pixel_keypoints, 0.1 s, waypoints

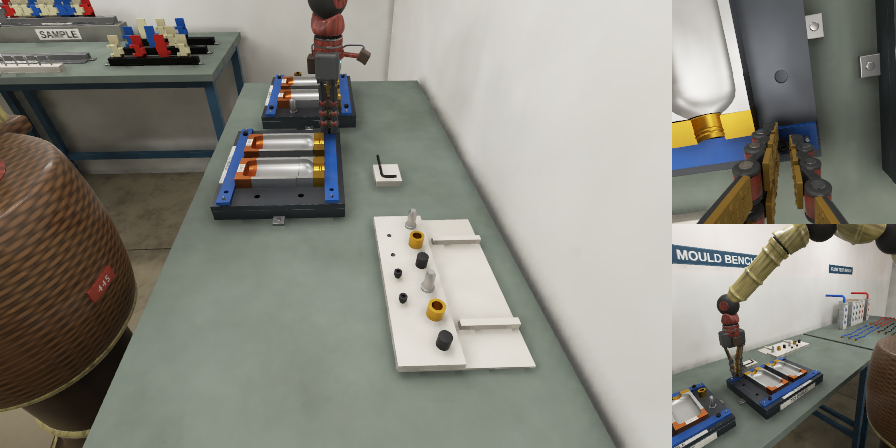R -16 -254 899, 0 75 66, 9 -66 74, 10. Camera 481, -1 -74 -67

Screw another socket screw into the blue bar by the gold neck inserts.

R492278500491353505494348495
